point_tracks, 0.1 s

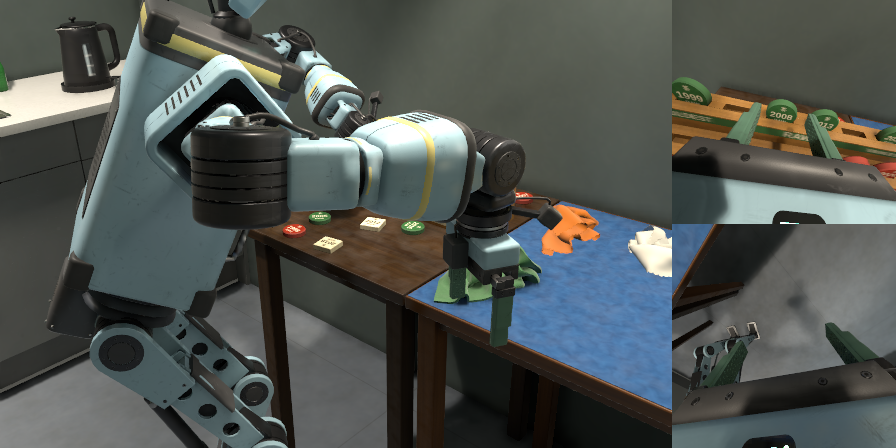R 185 115 893, 4 91 42, 27 39 -88, 110. L 183 -213 1678, 68 -3 73, 71 26 -65, 62. Base. Camera 1442, -4 -91 -42
0: (480.6, 227.8, 0.843)
1: (455.1, 286.8, 0.951)
2: (499.7, 337.1, 0.836)
10: (378.2, 133.4, 1.590)
11: (422.2, 139.8, 1.651)
12: (396.2, 133.9, 1.704)
base: (0.000, 0.000, 0.000)

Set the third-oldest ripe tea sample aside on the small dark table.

0: (480.6, 227.7, 0.843)
1: (455.1, 286.7, 0.951)
2: (499.7, 337.0, 0.836)
10: (373.0, 127.8, 1.571)
11: (417.6, 134.5, 1.632)
12: (391.5, 128.6, 1.685)
